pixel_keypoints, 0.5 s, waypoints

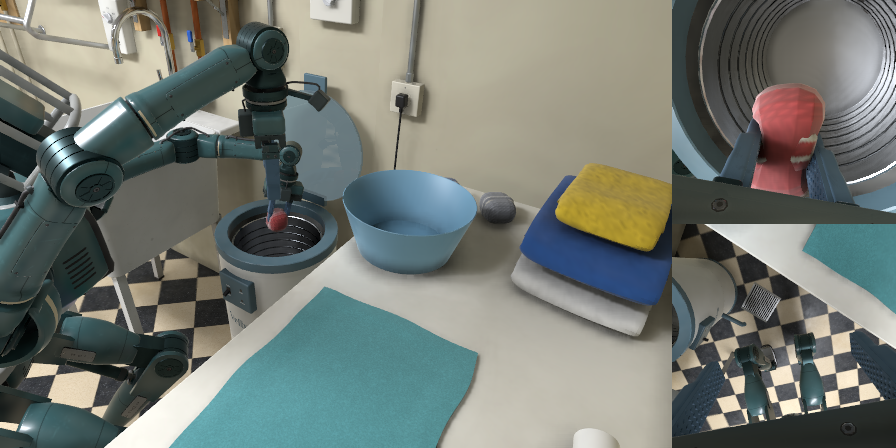R -110 -83 782, -1 84 54, 18 53 -83, 110. L -178 -18 1397, -24 88 41, 94 10 32, 35. Camera 1433, 2 -84 -54

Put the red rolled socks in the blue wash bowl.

L447412480448469477432465483
